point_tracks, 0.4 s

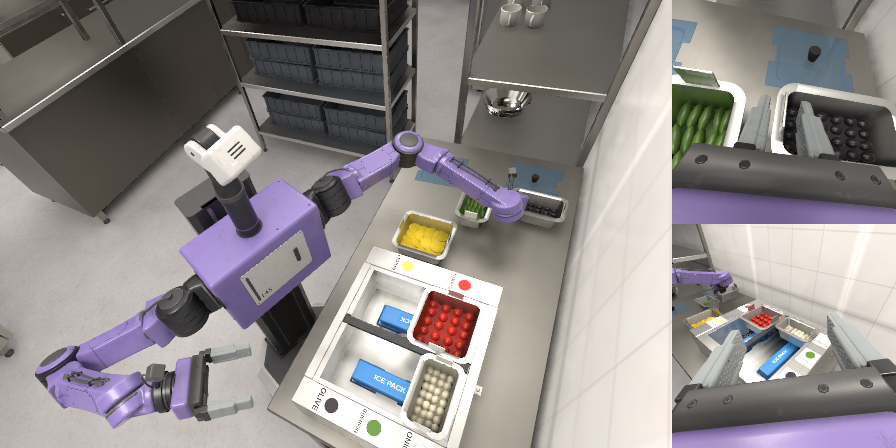R -169 281 705, 98 -15 14, 20 60 -77, 94. L 580 -98 1249, 47 -23 85, 87 29 -40, 32. Base. Camera 1072, -15 -62 -77
0: (177.2, 387.8, 0.688)
1: (243.7, 347.8, 0.749)
2: (244.8, 404.0, 0.661)
10: (508.4, 199.6, 1.146)
11: (519.8, 195.2, 1.238)
12: (503.1, 191.0, 1.259)
base: (0.000, 0.000, 0.000)

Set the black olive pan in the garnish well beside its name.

0: (177.3, 387.8, 0.688)
1: (243.7, 347.8, 0.749)
2: (244.9, 404.0, 0.661)
10: (508.5, 199.0, 1.144)
11: (514.6, 193.3, 1.243)
12: (508.2, 191.7, 1.251)
